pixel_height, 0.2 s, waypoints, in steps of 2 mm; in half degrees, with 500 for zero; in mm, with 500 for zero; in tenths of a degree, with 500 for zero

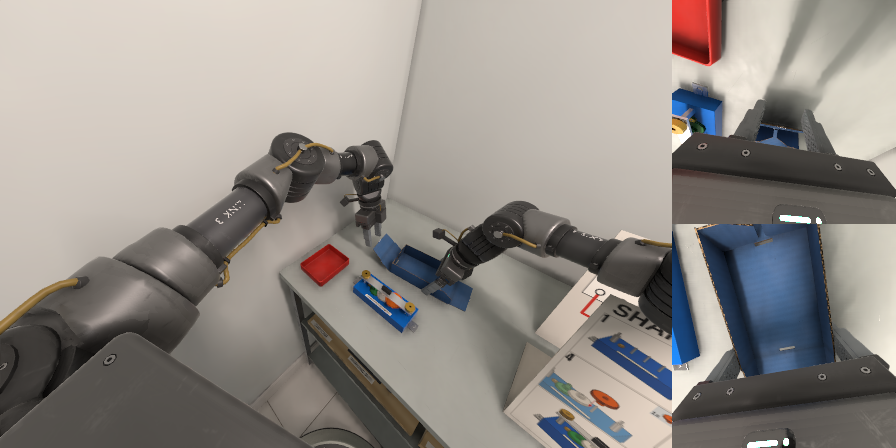R 297 571 410, -26 95 19, 60 0 80, 103. L 126 525 538, 17 98 -13, 60 0 80, 52. Base. Camera 1436, 0 65 76, 100 0 0

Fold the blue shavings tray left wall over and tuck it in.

R432277432500500500497 L374242444492501488470 B500500500
